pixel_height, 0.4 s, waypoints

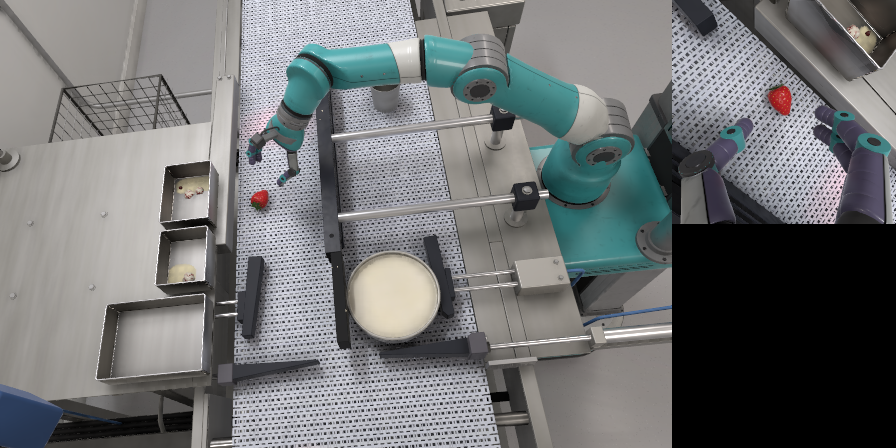R -223 803 547, -51 82 -25, -71 -24 66, 53, tips 0 -34 122, 10 33 123, -10 33 123. Camera 903, -10 88 46, 99 11 0

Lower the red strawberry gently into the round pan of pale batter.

R262189041494497502501t500500500i500500500m500500500
